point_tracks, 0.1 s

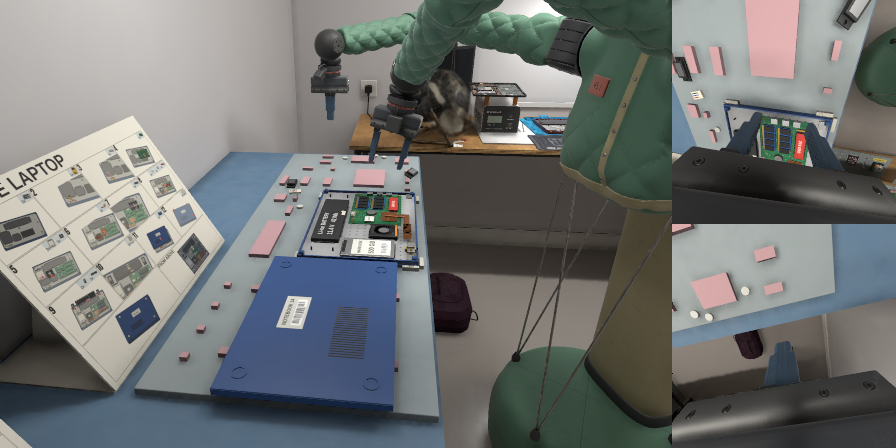R -17 -338 1475, 1 90 44, -99 -5 13, 0. L 121 -155 1142, -21 89 41, 93 31 -19, 60. Base. Camera 467, -1 -90 -44
0: (328.9, 75.0, 1.423)
1: (332.8, 114.8, 1.474)
2: (326.5, 114.7, 1.477)
10: (398.5, 110.2, 1.093)
11: (401.1, 163.9, 1.134)
12: (369.5, 154.4, 1.149)
base: (0.000, 0.000, 0.000)

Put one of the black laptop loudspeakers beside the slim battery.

0: (329.1, 74.9, 1.422)
1: (333.0, 114.8, 1.474)
2: (326.6, 114.6, 1.476)
10: (413.7, 106.7, 1.130)
11: (412.5, 159.2, 1.170)
12: (382.5, 148.1, 1.186)
